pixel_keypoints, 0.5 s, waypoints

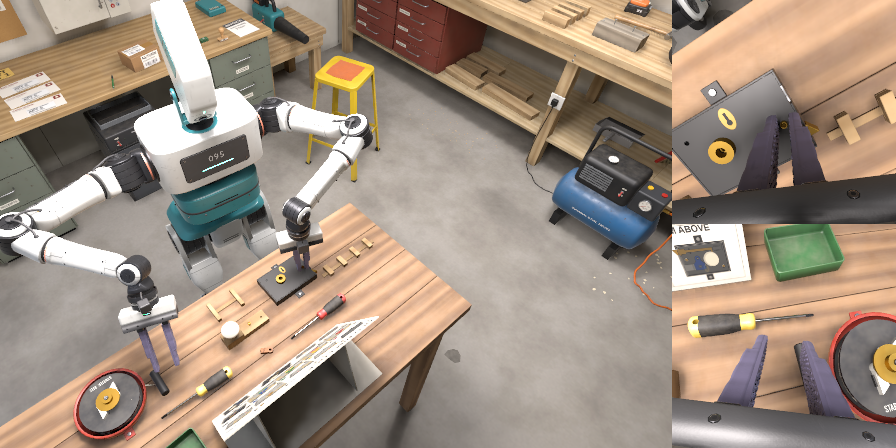R -432 354 1165, 19 94 28, -94 26 -23, 39. L -105 130 1437, 0 64 77, 95 -25 20, 13. Base. Camera 2103, 0 -64 -77

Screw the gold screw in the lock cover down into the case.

R316643500342700500319711500 L463526500467554505466566495 B500500500
